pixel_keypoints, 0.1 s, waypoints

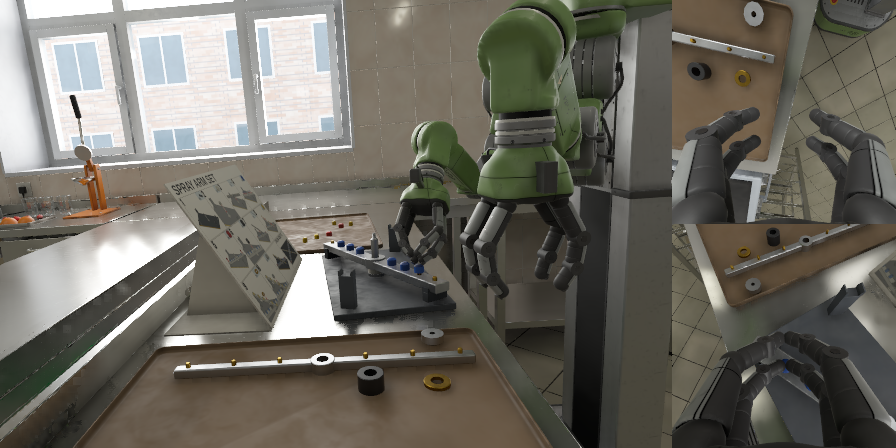R 152 55 829, -21 90 -37, -90 -2 44, 0, tips 18 -6 147, 18 7 148, -18 9 147, -18 -6 146. L 214 61 510, 7 98 20, 99 -10 14, 55, tips 19 36 146, 18 -35 146, -18 -36 146, -18 35 146. Base. Camera 327, -7 -98 -20

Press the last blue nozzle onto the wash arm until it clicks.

R588467504586552504574551507t500503499i500495498m500496499r500502499 L684422501712572500655582501t500499500i500500500m500500500r500500500 B500500500
